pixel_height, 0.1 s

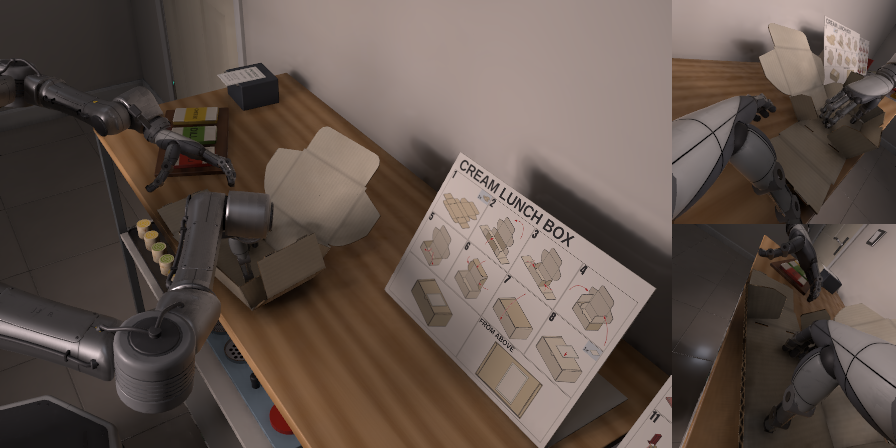R -177 903 1058, 1 100 3, -19 -3 98, 99, tips 9 -7 134, 25 109 135, 7 107 136, -11 110 132. L -311 868 1264, 11 65 -75, -99 -3 -17, 104, tips 6 37 116, 25 -138 116, 7 -138 117, -11 -139 113. Base. Camera 920, 0 60 80, 100 0 0

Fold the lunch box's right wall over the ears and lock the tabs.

R244268004496500500503t500501500i500500500m498507501r500500500 L198193044487487495500t500502498i500496496m500496496r500496496 B500500500
